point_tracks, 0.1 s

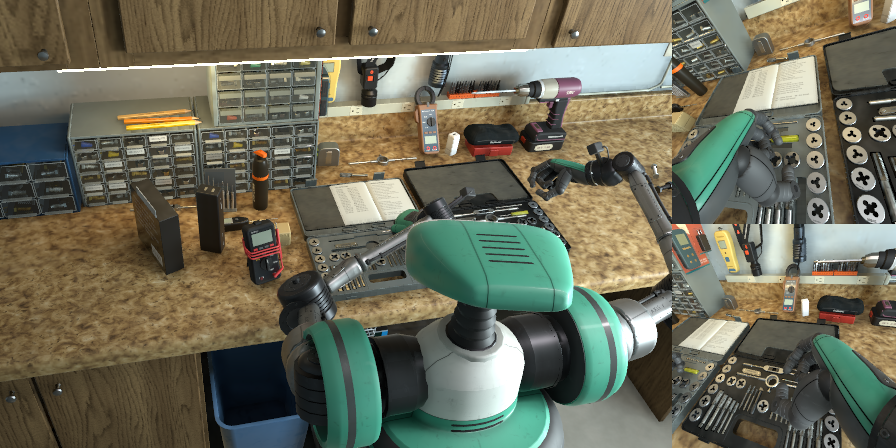R 476 -77 1548, -70 63 33, -25 -65 71, 5, tips 17 32 107, 18 62 108, 6 43 74, -10 40 66, -21 39 59. L 195 43 1539, 16 63 76, 63 53 -57, 18, tips 17 -24 107, 17 -70 108, 6 -43 74, -10 -40 64, -22 -39 58. Base. Camera 1070, 8 -75 -66
0: (572.7, 158.2, 1.509)
1: (534.2, 194.3, 1.539)
2: (529.3, 187.8, 1.557)
3: (0.017, 0.032, 0.107)
4: (0.018, 0.062, 0.108)
5: (0.006, 0.043, 0.074)
6: (-0.010, 0.040, 0.066)
7: (-0.021, 0.039, 0.059)
10: (412.4, 208.5, 1.447)
11: (421.5, 245.1, 1.528)
12: (410.4, 236.5, 1.549)
13: (0.017, -0.024, 0.107)
14: (0.017, -0.070, 0.108)
15: (0.006, -0.043, 0.074)
16: (-0.010, -0.040, 0.064)
17: (-0.022, -0.039, 0.058)
base: (0.000, 0.000, 0.000)

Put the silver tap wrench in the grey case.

0: (572.6, 158.2, 1.509)
1: (534.2, 194.3, 1.539)
2: (529.2, 187.8, 1.557)
3: (0.017, 0.032, 0.106)
5: (0.006, 0.044, 0.074)
6: (-0.010, 0.041, 0.066)
10: (412.5, 207.2, 1.444)
11: (421.6, 244.0, 1.525)
12: (410.4, 235.3, 1.546)
15: (0.006, -0.044, 0.074)
16: (-0.010, -0.040, 0.066)
17: (-0.021, -0.039, 0.059)
